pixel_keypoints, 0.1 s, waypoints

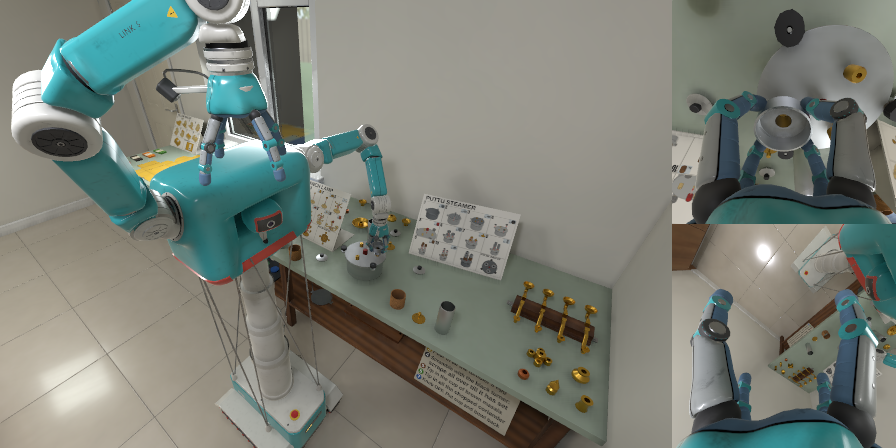R -138 -96 481, 0 83 55, 62 -44 66, 126, tips 0 -73 123, 72 0 123, 0 72 123, -72 0 123. L 183 100 1355, 1 84 55, -86 29 -42, 52, tips 0 32 122, 33 0 123, 0 -33 123, -32 0 122. Base. Camera 970, 0 -84 -55

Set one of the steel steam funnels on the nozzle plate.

R396280501369430500445387500t500500500i500500500m500500500r500500500 L542501504535539507546532502t500473487i461500479m500539479r538500480 B501500500
